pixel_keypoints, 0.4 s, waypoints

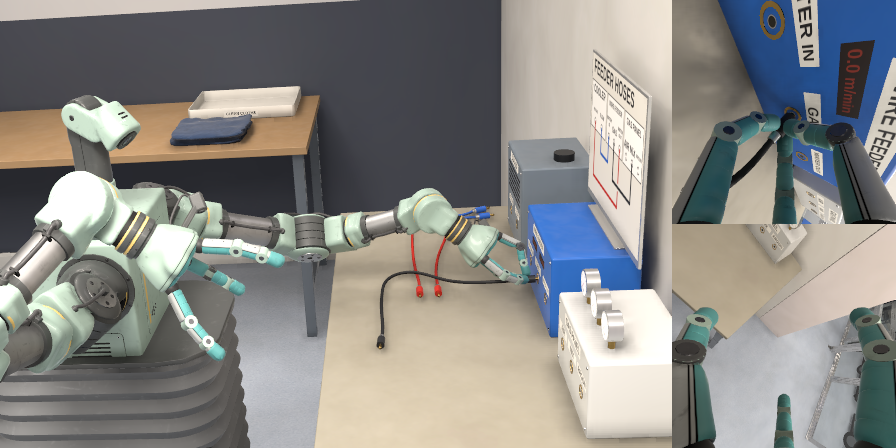R -126 101 1226, 82 52 23, 20 12 -97, 142, tips 0 -82 147, 71 41 147, -71 41 147. L 390 107 1902, 82 57 0, 57 -82 -3, 8, tips 0 8 142, 13 -6 145, -13 -6 145. Base. Camera 880, -6 -93 -36

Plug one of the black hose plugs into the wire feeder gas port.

R330542500401594500413629500 L637527500689566500679586500t500503500i502499500m498499500 B500500500
